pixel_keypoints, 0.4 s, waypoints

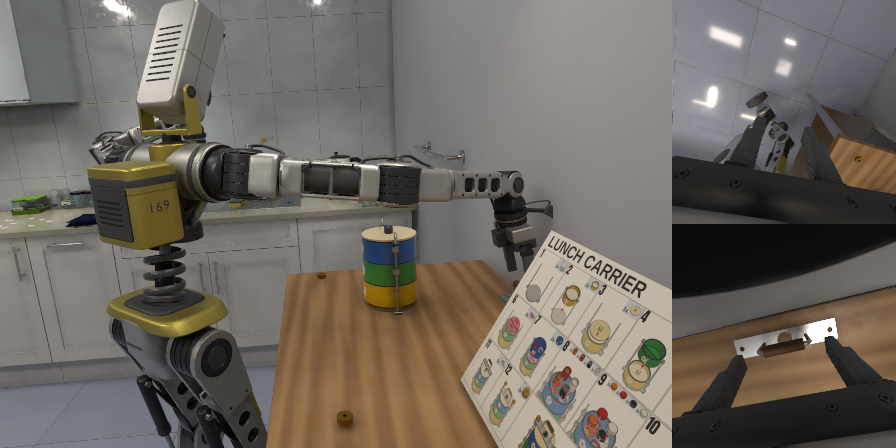R 420 111 1082, 25 94 23, 5 23 -97, 92. L -417 -126 1469, 6 97 24, 99 -10 14, 43. Base. Camera 481, -6 -97 -24

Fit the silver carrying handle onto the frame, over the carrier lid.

R674522508672581509694608511 L360379500 B500500500
